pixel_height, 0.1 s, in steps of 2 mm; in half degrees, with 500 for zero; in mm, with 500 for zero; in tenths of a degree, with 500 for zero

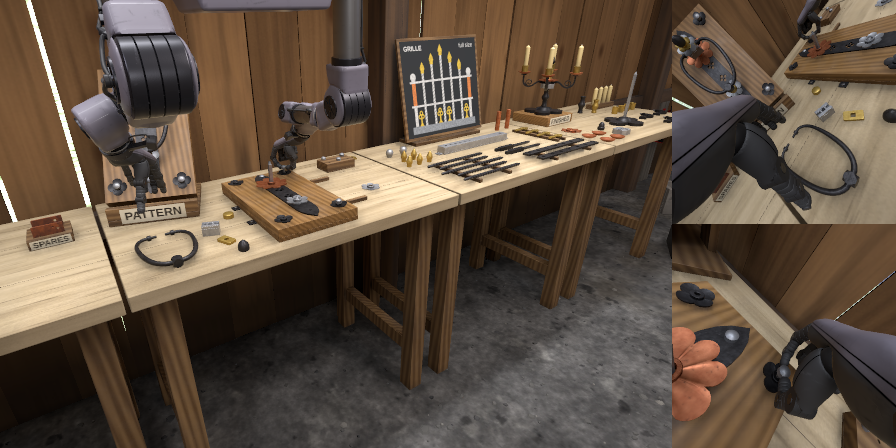R -185 452 1386, -7 100 3, -73 -7 67, 6, tips 13 31 107, 22 60 110, 5 45 63, -12 43 55, -28 40 51. L -423 349 893, 0 100 0, 6 0 -100, 96, tips 15 12 123, 26 -105 124, 5 -106 125, -16 -106 122, -40 -102 103. Base. Camera 1323, -1 43 90, 100 3 0

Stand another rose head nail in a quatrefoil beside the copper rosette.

R283165442499500498502t500497500i500502500m500500500r500500500l500500500 L149197487 B500500500
